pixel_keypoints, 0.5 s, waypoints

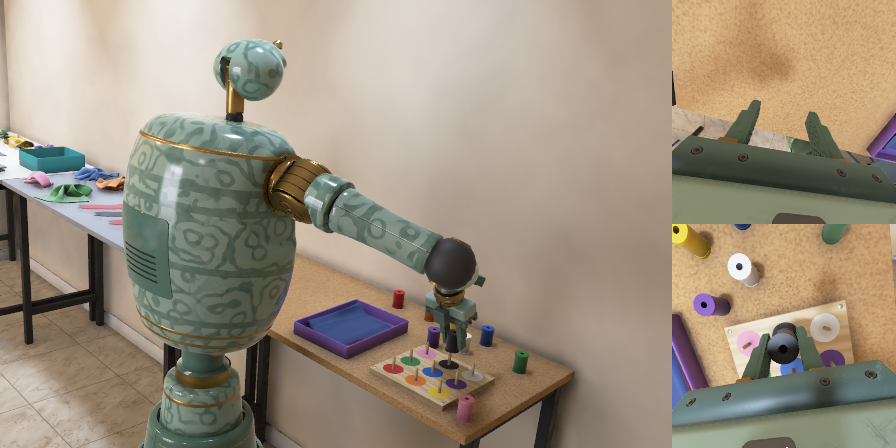R 275 271 1624, 16 86 49, 69 26 -67, 32. L -240 8 2043, -7 96 28, 76 23 -61, 60. Base. Camera 754, 8 -96 -28

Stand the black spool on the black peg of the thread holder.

R610617503607673501622683504 L419443500
